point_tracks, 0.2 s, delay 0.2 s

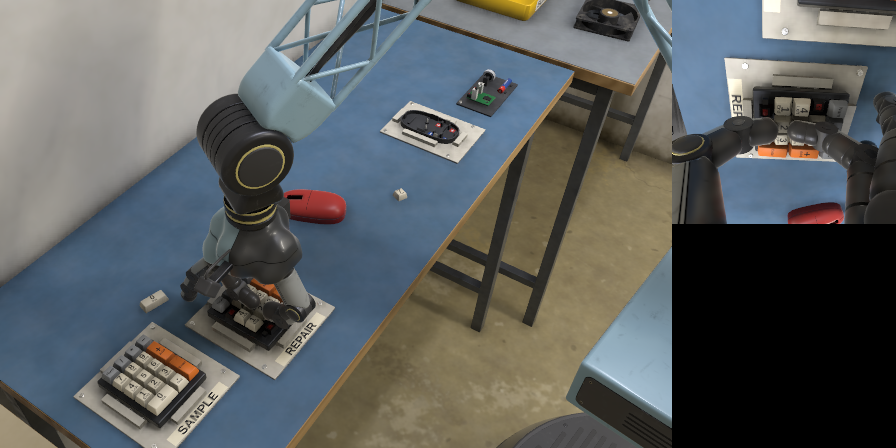R -99 112 933, -1 71 71, -84 -40 38, 8, tips 0 -18 158, 30 100 174, 0 14 160, -30 100 174. Base. Camera 780, 1 -70 -71
0: (253.9, 245.8, 0.848)
1: (268.7, 312.3, 0.928)
2: (251.6, 302.9, 0.939)
3: (0.000, -0.018, 0.158)
4: (0.030, 0.100, 0.174)
5: (0.000, 0.014, 0.160)
6: (-0.030, 0.100, 0.174)
base: (0.000, 0.000, 0.000)

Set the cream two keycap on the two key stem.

0: (254.1, 246.0, 0.849)
1: (268.9, 312.5, 0.928)
2: (251.6, 302.9, 0.939)
3: (0.000, -0.019, 0.158)
